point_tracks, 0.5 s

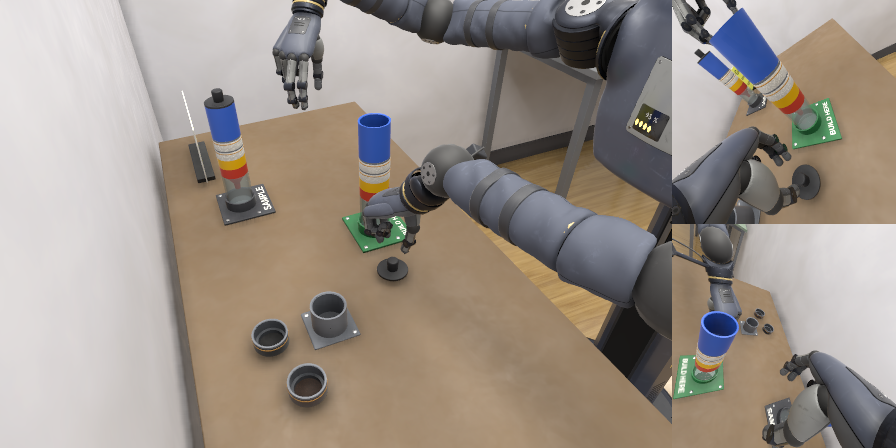R -52 -252 902, 5 78 63, -36 60 -71, 71, tips 15 3 124, 24 90 126, 6 89 125, -10 40 66, -22 39 60. L 103 28 834, 6 78 63, 69 42 -59, 34, tips 15 -22 125, 24 -71 125, 6 -72 125, -10 -40 66, -21 -39 60. Camera 630, -5 -78 -63
0: (301.8, 26.4, 0.827)
1: (317.3, 82.2, 0.935)
2: (298.0, 101.5, 0.870)
3: (0.015, 0.003, 0.124)
4: (0.024, 0.090, 0.126)
5: (0.006, 0.089, 0.125)
6: (-0.010, 0.040, 0.066)
7: (-0.022, 0.039, 0.060)
10: (394.5, 182.5, 0.759)
11: (405.0, 245.8, 0.818)
12: (381.6, 232.3, 0.850)
13: (0.015, -0.022, 0.125)
14: (0.024, -0.071, 0.125)
15: (0.006, -0.072, 0.125)
16: (-0.010, -0.040, 0.066)
17: (-0.021, -0.039, 0.060)

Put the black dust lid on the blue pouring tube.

0: (301.9, 26.4, 0.827)
1: (317.3, 82.1, 0.935)
2: (298.0, 101.5, 0.870)
5: (0.006, 0.090, 0.125)
7: (-0.021, 0.039, 0.060)
10: (393.3, 204.5, 0.786)
11: (403.6, 264.3, 0.845)
12: (380.9, 250.5, 0.877)
16: (-0.010, -0.040, 0.067)
17: (-0.021, -0.040, 0.060)
